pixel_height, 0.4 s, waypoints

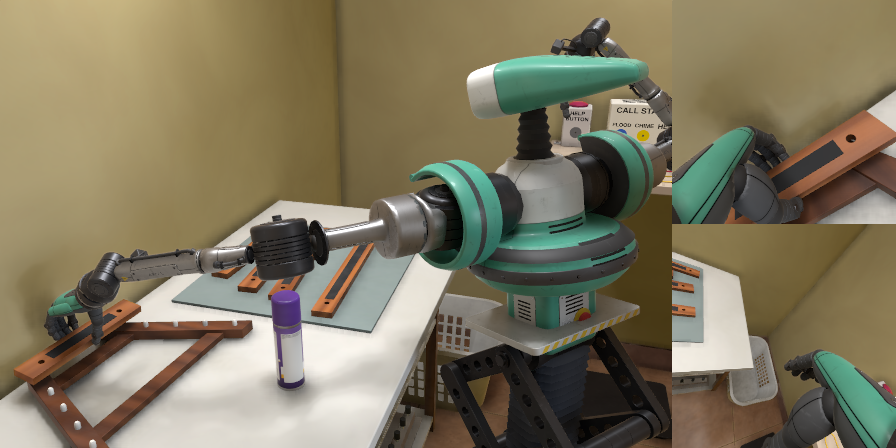R 538 318 1587, 0 100 0, -49 0 87, 96, tips 15 -12 123, 21 106 124, 4 106 125, -13 107 122, -28 104 102. L -527 636 1073, -12 98 16, 89 18 -42, 44, tips 15 -16 124, 21 -75 125, 4 -75 125, -13 -75 121, -28 -71 109. Base. Camera 698, -1 36 93, 100 3 0

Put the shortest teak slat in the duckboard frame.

R548109380 L079333062502500505485t500482497i500510498m500505499r500503499l500500500 B500500500
